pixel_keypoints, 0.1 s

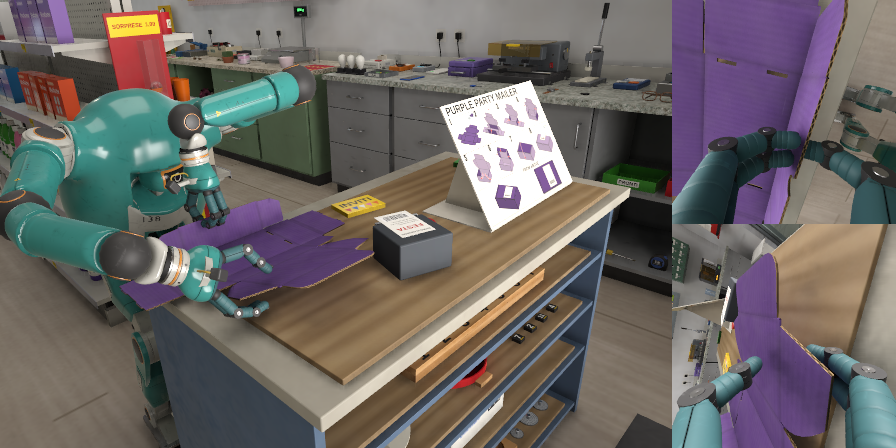R -131 109 891, 76 27 59, -16 96 -22, 47, tips 0 -33 145, 12 31 147, -12 31 147. L -272 10 1120, 15 93 33, -79 -9 61, 0, tips 0 22 129, 12 7 124, -12 3 129. Base. Camera 513, -5 -91 -41

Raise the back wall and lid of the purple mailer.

R361570500428563500421620500t500500500i500500500m500500500 L363426500374504498378506502t500492496i500503500m500505497 B500500500
